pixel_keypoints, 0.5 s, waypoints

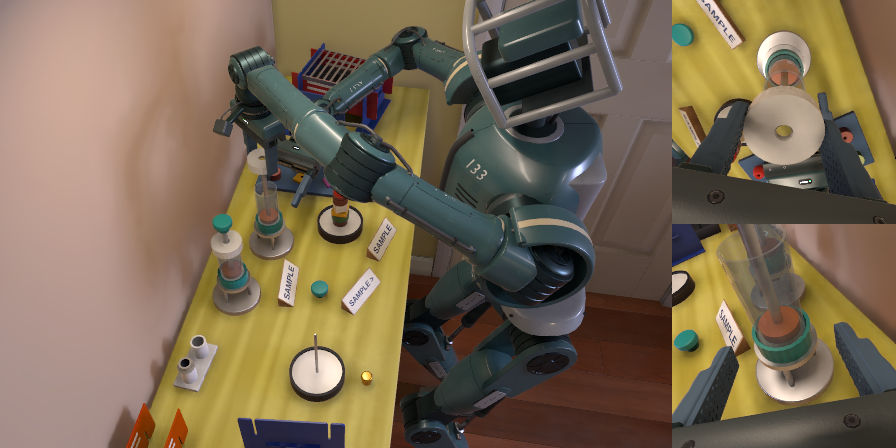R -126 -63 1362, -41 88 -24, -89 -33 31, 78. L -144 -126 1225, 0 67 74, -64 -57 52, 57. Base. Camera 1075, 0 -67 -74

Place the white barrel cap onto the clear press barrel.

R461402499 L421343513417400510437429513 B500500500
